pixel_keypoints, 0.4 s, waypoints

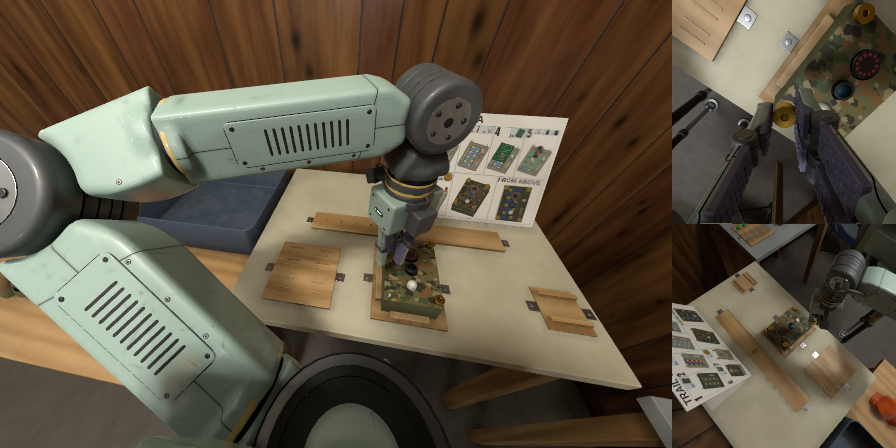R 95 53 405, 0 69 72, 89 -33 32, 18. Base. Camera 490, 0 -70 -71

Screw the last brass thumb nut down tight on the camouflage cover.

R574512516554587503562569517
